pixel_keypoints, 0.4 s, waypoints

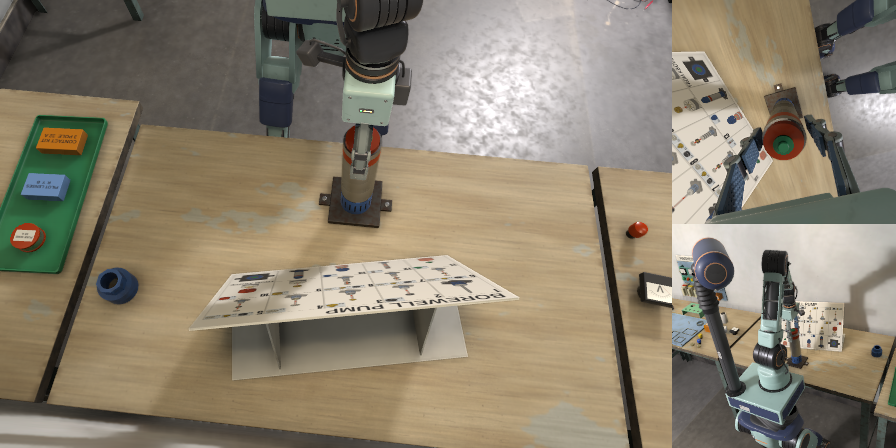R 40 -120 691, -2 40 92, 11 -91 39, 72. Base. Camera 784, 1 -40 -92

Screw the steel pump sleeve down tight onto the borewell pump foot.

R529309500546411509504358492 B500500500
